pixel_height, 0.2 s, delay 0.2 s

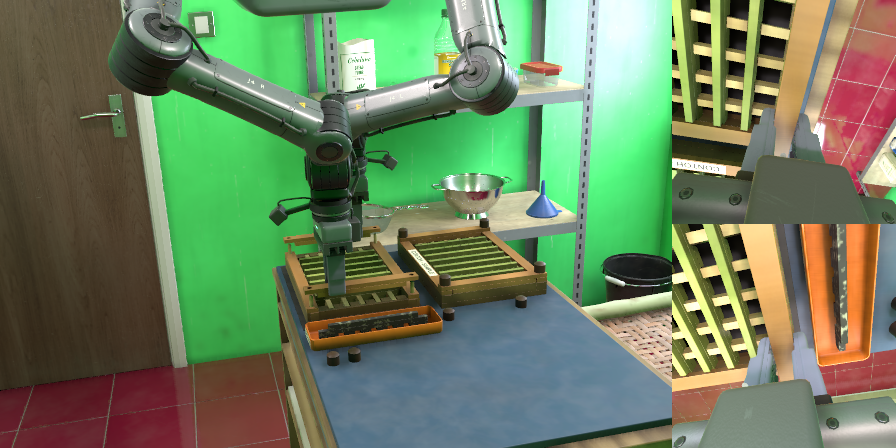R -29 512 1168, 0 100 0, 20 0 -98, 19. L 9 512 1440, 0 100 0, -20 0 98, 19. Base. Camera 594, -2 33 95, 100 5 0

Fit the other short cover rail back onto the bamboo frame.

R335286077500500500481 L353231078500500500481 B500500500
